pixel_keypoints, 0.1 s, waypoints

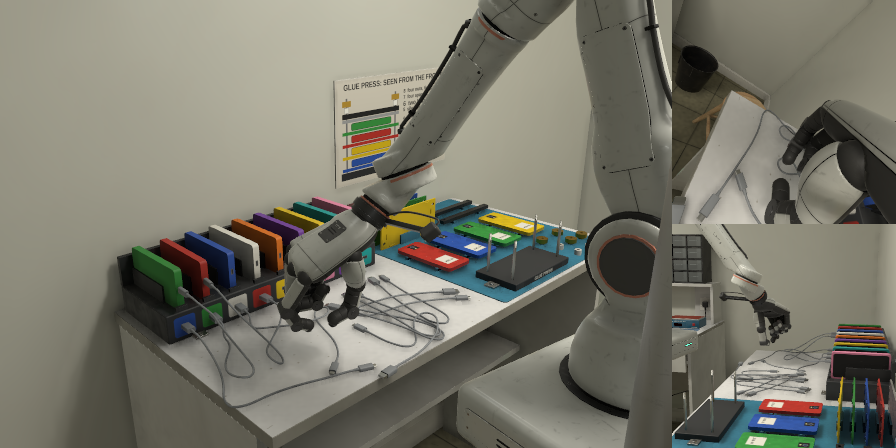R -27 169 1031, -10 90 42, -90 11 -43, 11, tips 25 44 154, 25 90 157, 9 62 105, -14 57 94, -30 55 85. Base. Camera 572, -2 -94 -34

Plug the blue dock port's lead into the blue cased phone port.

R500577489502669492494685474t499500500i500500499m500500499r500500500l500500498 B501499500
